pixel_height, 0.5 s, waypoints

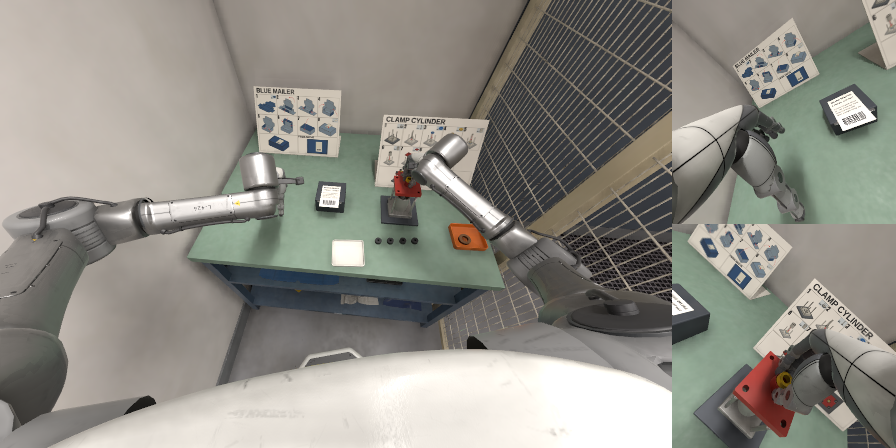R 268 579 602, 0 100 -1, -9 1 100, 18, tips 16 34 134, 26 68 135, 7 68 135, -11 46 60. L -173 547 493, 0 100 0, 16 0 -99, 104, tips 9 10 133, 25 -112 135, 6 -113 135, -11 -113 131. Base. Camera 755, 0 82 58, 100 0 0

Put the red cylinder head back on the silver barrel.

R407183162501500500485t500527490i498486495m499487494r500500500 L282197209500500500500
